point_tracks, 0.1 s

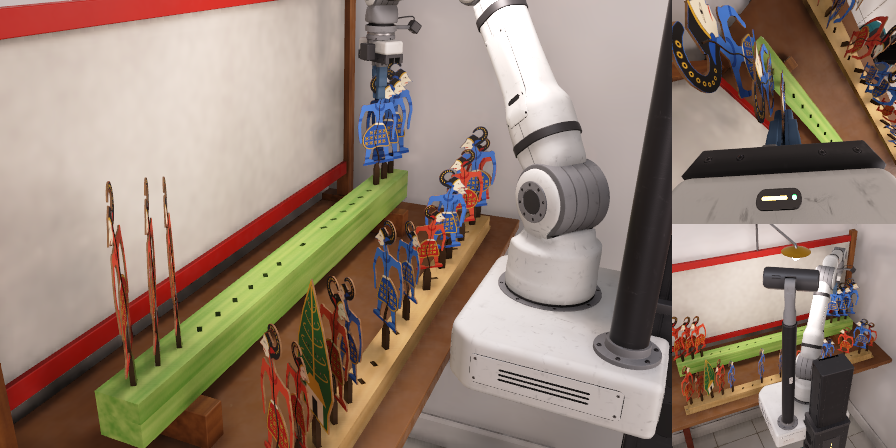R 99 -300 1579, -1 93 37, 52 32 -79, 2. Base. Camera 1468, 0 -93 -38
0: (379.7, 38.3, 1.535)
1: (375.3, 91.3, 1.588)
2: (380.7, 92.9, 1.571)
base: (0.000, 0.000, 0.000)

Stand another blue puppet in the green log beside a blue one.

0: (379.6, 40.7, 1.537)
1: (375.4, 93.6, 1.589)
2: (380.3, 95.1, 1.573)
